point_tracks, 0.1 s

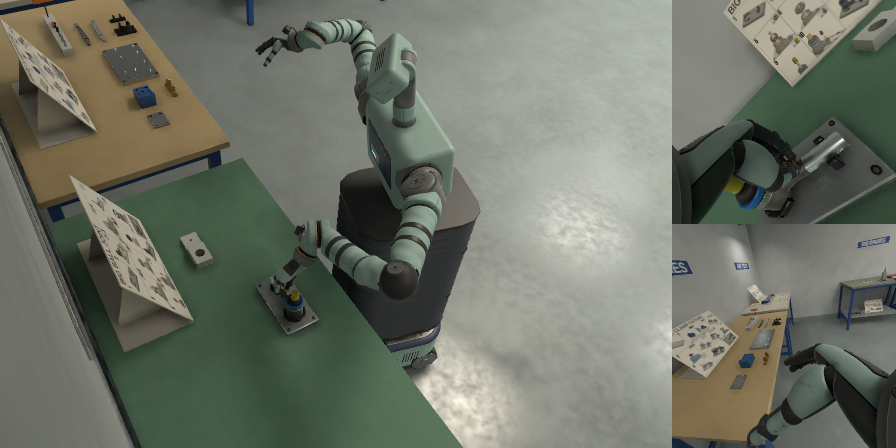R -238 -540 1933, -76 61 20, -32 -63 71, 81, tips 13 -10 103, 18 89 104, 3 90 105. L -141 181 1655, -7 67 74, 75 -45 48, 4, tips 14 -32 103, 20 -48 104, 4 -48 104. Base. Camera 2235, 8 -67 -74
0: (289.2, 30.9, 1.909)
1: (265.1, 62.9, 1.897)
2: (258.0, 49.5, 1.969)
3: (0.013, -0.010, 0.103)
4: (0.018, 0.089, 0.104)
5: (0.003, 0.090, 0.105)
10: (284.8, 261.4, 1.567)
11: (287.5, 286.3, 1.661)
12: (280.8, 290.6, 1.650)
13: (0.014, -0.032, 0.103)
14: (0.020, -0.048, 0.104)
15: (0.004, -0.048, 0.104)
base: (0.000, 0.000, 0.000)

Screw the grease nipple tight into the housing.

0: (289.1, 31.0, 1.909)
1: (265.0, 63.0, 1.898)
2: (257.9, 49.5, 1.969)
10: (284.7, 261.6, 1.567)
11: (287.3, 287.1, 1.659)
12: (281.0, 290.1, 1.651)
13: (0.014, -0.048, 0.097)
14: (0.018, -0.041, 0.101)
15: (0.004, -0.040, 0.101)
